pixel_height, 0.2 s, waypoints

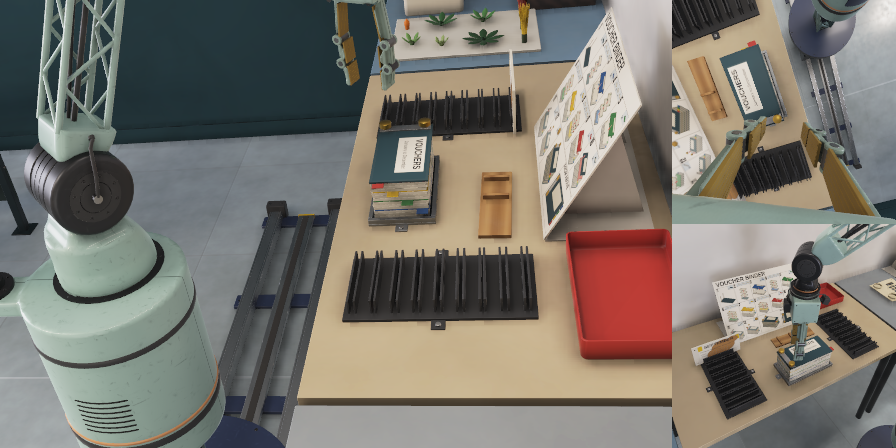R -31 719 1584, 2 100 1, -83 1 55, 70. Camera 942, -8 56 83, 99 13 0

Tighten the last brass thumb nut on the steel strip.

R365068233499500502500
